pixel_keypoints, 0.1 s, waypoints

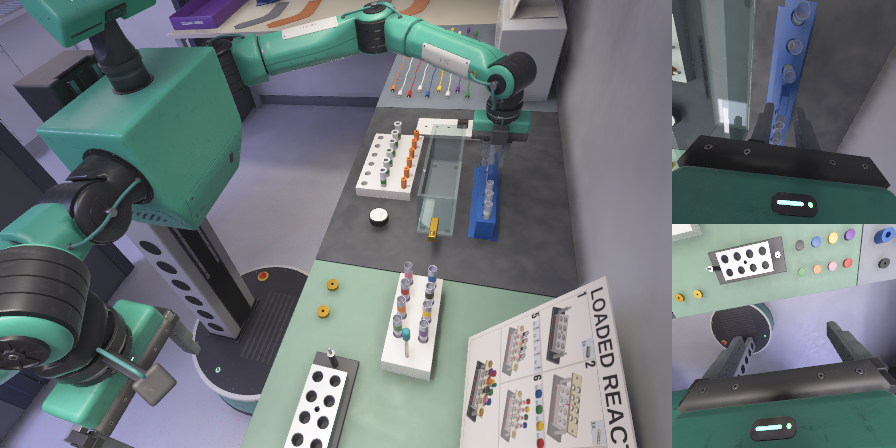R -201 199 443, 15 66 74, -28 74 -61, 110. L 366 -147 889, 15 66 74, 95 12 -30, 27. Base. Camera 748, -15 -66 -74

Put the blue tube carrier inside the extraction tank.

R265690500355676500293845500 L664339504666407503644405503 B500500500
